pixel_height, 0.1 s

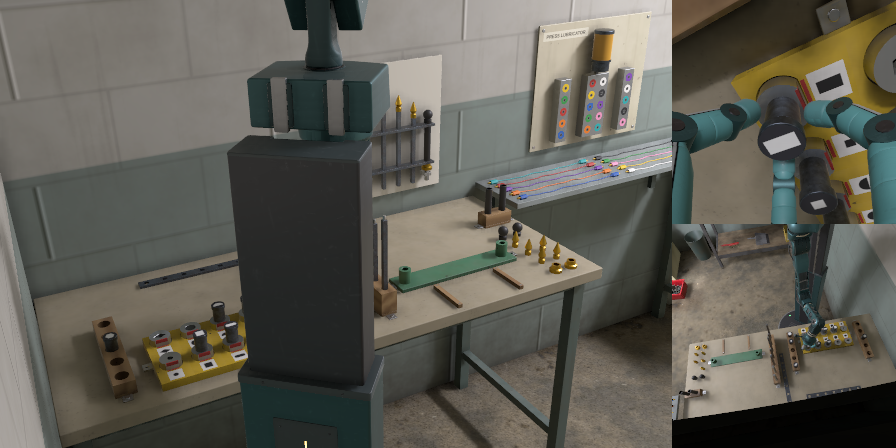R -188 921 1591, -2 100 1, -48 0 -88, 38, tips 0 -29 153, 23 13 152, -24 14 153. Base. Camera 990, -1 42 91, 100 3 0

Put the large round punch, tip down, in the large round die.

R274290078500500500523t500490500i511506500m491505500 B500500500
